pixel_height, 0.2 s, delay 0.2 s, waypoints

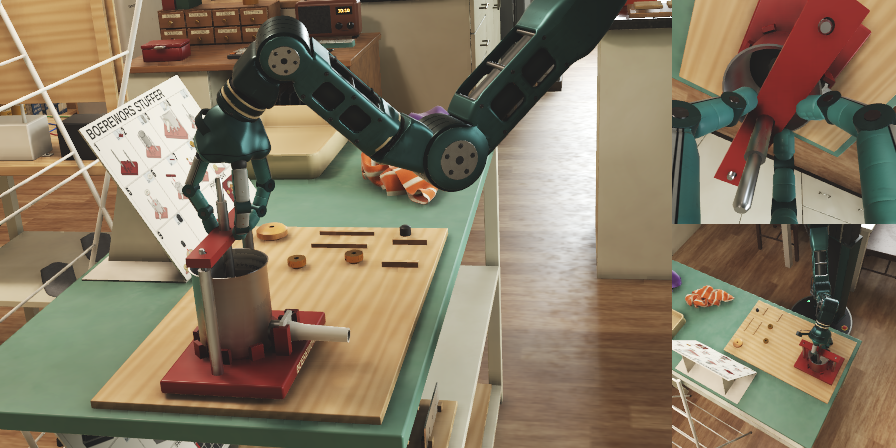R -163 428 1211, -7 100 -1, 97 6 -24, 32, tips 0 -32 153, 17 10 150, -18 10 150. Base. Camera 629, -3 34 94, 100 8 0

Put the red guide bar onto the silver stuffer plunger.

R235225200500500500485t500532485i497484495m507482494 B500500501
